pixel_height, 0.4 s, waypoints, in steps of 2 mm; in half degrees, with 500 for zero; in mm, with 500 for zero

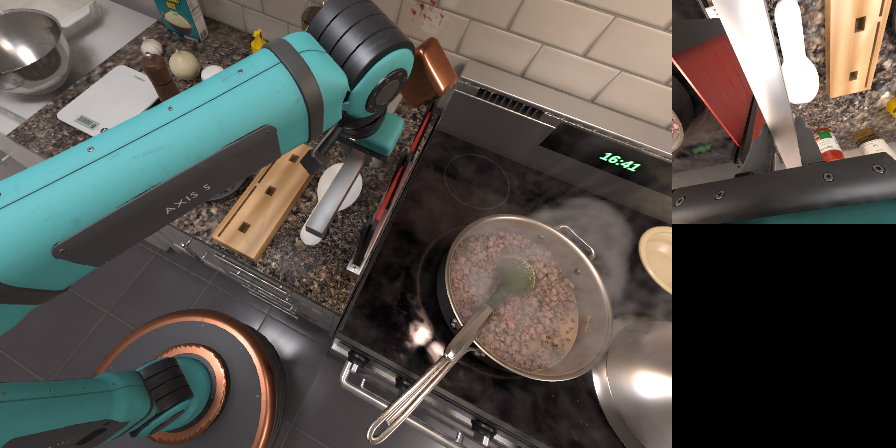R 59 405 321, 13 96 26, -89 0 46, 28. Camera 1512, 5 90 43, 100 -5 0

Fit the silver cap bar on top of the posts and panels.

R408141573500499499472
